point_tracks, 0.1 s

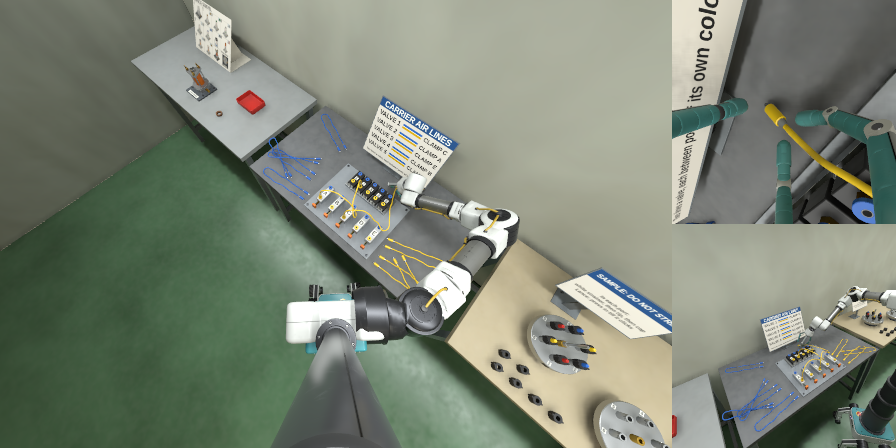R 335 -201 1265, -1 -10 100, -69 72 6, 45, tips 0 -47 199, 17 10 199, -17 10 199. Base. Head -2 69. Camera 1142, -1 -36 -93
0: (402.1, 185.3, 1.146)
1: (399.6, 182.6, 1.263)
2: (391.3, 191.1, 1.267)
3: (0.000, -0.047, 0.199)
4: (0.017, 0.010, 0.199)
5: (-0.017, 0.010, 0.199)
base: (0.000, 0.000, 0.000)
head: (-0.037, 1.200)

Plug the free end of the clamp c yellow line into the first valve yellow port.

0: (401.1, 186.5, 1.152)
1: (398.8, 183.5, 1.269)
2: (390.5, 191.9, 1.274)
